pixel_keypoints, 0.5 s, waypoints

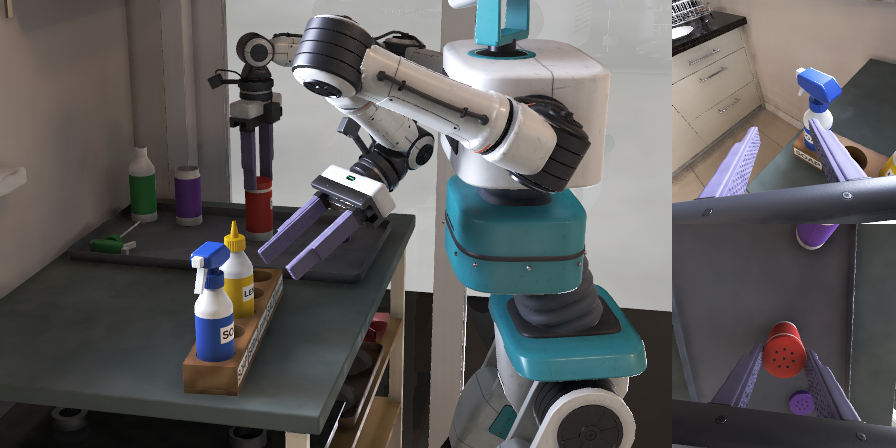R -155 -89 2097, 0 95 32, 43 -29 86, 54. L -75 51 1469, -70 65 -29, -57 -26 78, 65. Base. Camera 701, 0 -95 -31

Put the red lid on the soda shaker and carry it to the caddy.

R420353502415446504430435499 L505470501430540501461566500 B500500500
